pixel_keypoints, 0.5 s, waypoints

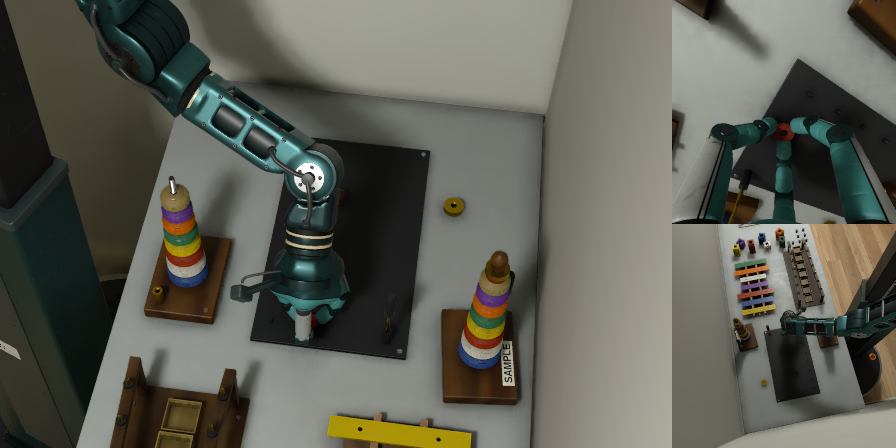R -37 130 1524, -1 59 81, 12 -80 59, 20, tips 0 -18 152, 15 9 152, -16 9 152. Base. Camera 1332, 1 -59 -81

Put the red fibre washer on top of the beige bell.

R463520466463611471466587466t500506498i491495496m509494496 B500500500
